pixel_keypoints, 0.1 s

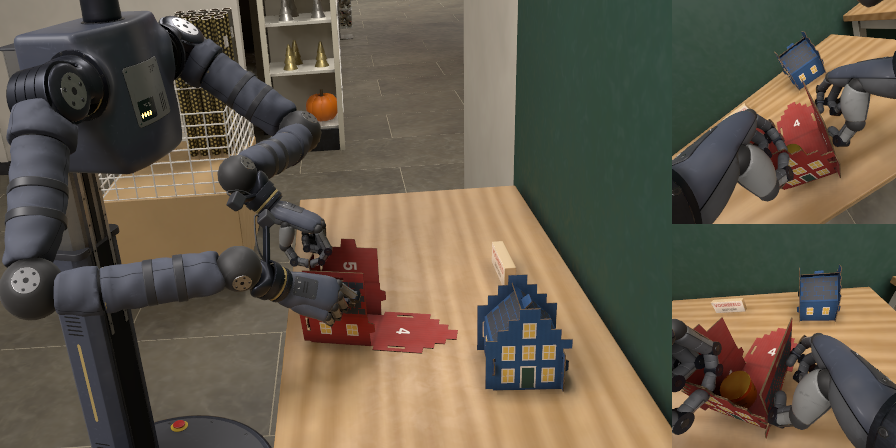R -10 144 1338, 21 42 88, 97 3 -25, 23, tips 16 21 106, 17 74 108, 6 43 74, -10 40 66, -22 39 59. L -45 83 1397, 19 95 26, -97 14 18, 0, tips 17 -40 106, 20 -53 108, 7 -45 63, -10 -43 56, -22 -41 51. Base. Camera 1555, -7 -92 -39

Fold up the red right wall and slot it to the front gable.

R481578509483613508509616507t500500500i500500500m500501499r500500500l501500499 L462478500469570501482567500t503482487i503517488m500500500r500500500l501501501 B500500500
